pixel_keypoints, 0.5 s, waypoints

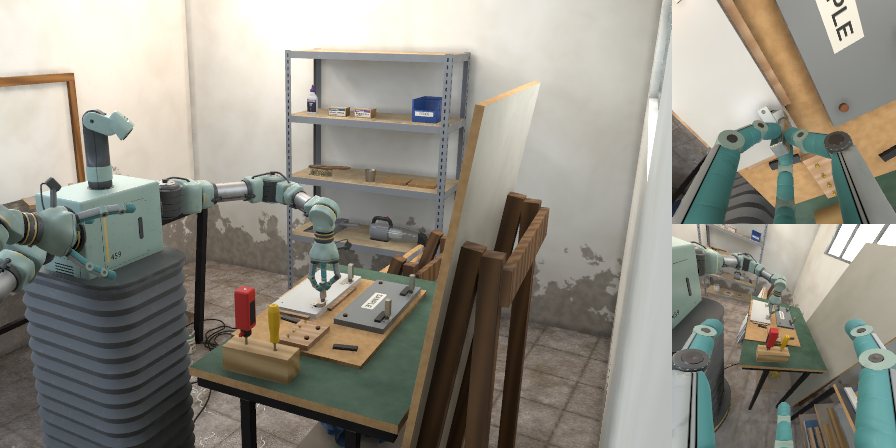R -459 21 1275, 60 7 79, 73 36 -59, 142, tips 0 -82 147, 71 41 147, -71 41 147. L -37 193 1967, -1 96 29, 90 13 -41, 9, tips 0 9 143, 13 -5 145, -14 -6 145. Base. Camera 859, 1 -96 -29

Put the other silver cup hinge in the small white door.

R216508500253492500295537500 L493542496490595502485592499t500489494i474510484m527509483 B500500500
